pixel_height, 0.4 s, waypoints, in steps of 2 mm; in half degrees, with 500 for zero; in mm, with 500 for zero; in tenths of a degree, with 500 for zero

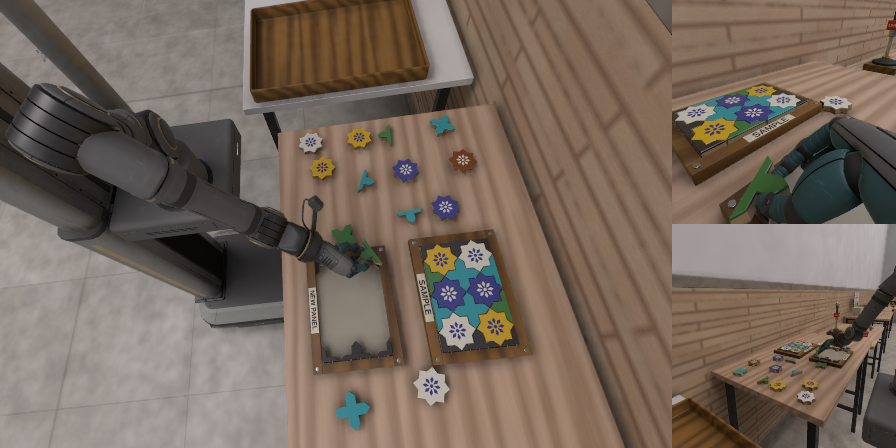R 2 676 222, 61 71 36, 51 0 -86, 7, tips 14 26 104, 14 52 105, 6 38 52. Base. Camera 1586, -8 91 40, 100 8 0

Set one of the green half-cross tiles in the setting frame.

R373301453500538500493t502516495i502485495m500500500
